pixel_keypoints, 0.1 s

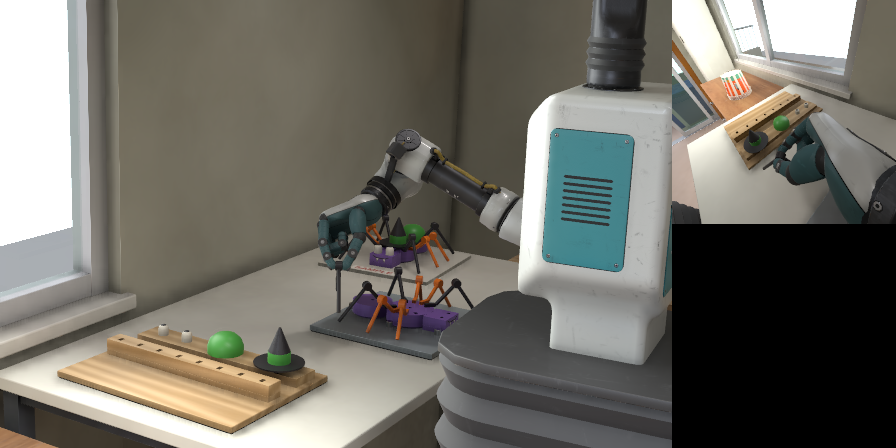R 6 63 1829, -4 85 -53, -100 -4 0, 0, tips 15 37 124, 16 59 125, 7 45 62, -10 42 56, -22 42 51. Base. Camera 663, 3 -97 -24

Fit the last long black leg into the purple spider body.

R535462514545552514536552513t502511496i501490497m500500500r500500500l500500500 B500500500
